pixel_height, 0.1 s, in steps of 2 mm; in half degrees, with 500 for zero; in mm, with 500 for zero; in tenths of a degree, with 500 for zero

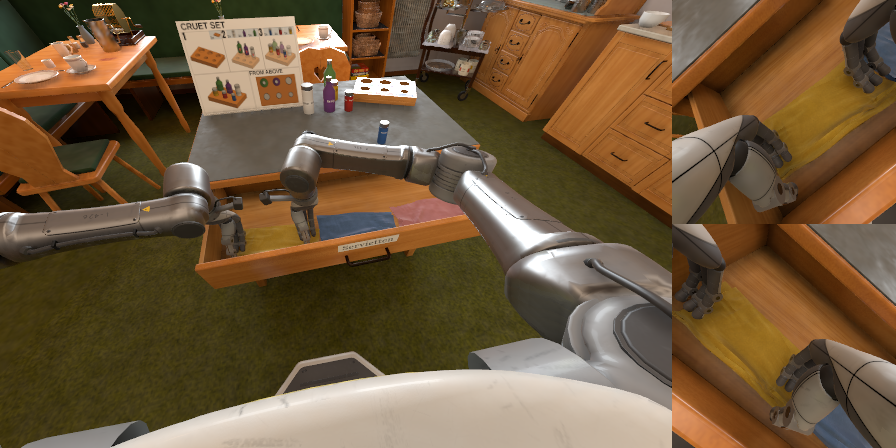R -87 535 365, 14 87 -48, -24 50 83, 30, tips 15 28 134, 24 73 135, 6 74 135, -11 74 131. L -274 535 323, 7 87 -49, 12 -50 -86, 30, tips 15 -28 134, 25 -74 135, 6 -74 136, -11 -74 132. Base. Camera 1251, 0 79 62, 100 0 0

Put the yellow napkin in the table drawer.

R304233367500500500499t500500500i500500500m500500500r500500500 L233246368501500500499t500500500i500500500m500500500r500500500 B500500500
